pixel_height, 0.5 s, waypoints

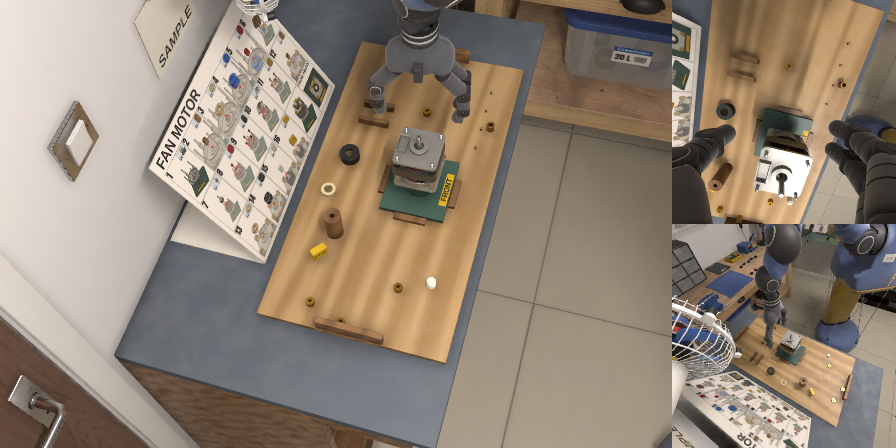R 35 1162 888, 0 100 -1, 99 0 -11, 114, tips 0 -72 177, 15 65 178, -15 64 178. Base. Camera 1330, -9 87 49, 100 10 0

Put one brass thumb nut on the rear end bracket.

R423097091500475500463t500516500i500477493m500477493 B500500500
